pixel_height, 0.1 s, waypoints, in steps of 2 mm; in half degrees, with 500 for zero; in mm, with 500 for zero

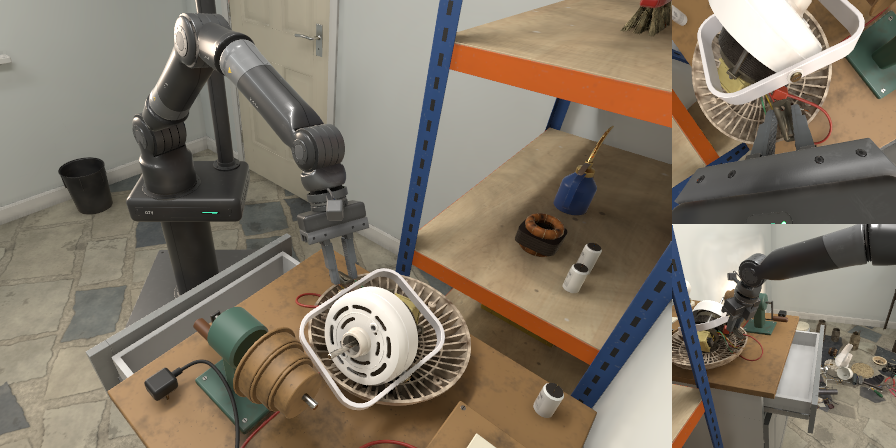R 32 518 549, 23 88 -41, -91 4 -41, 23. Camera 1533, 2 60 80, 100 -4 0

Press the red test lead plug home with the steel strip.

R344274509499500501477
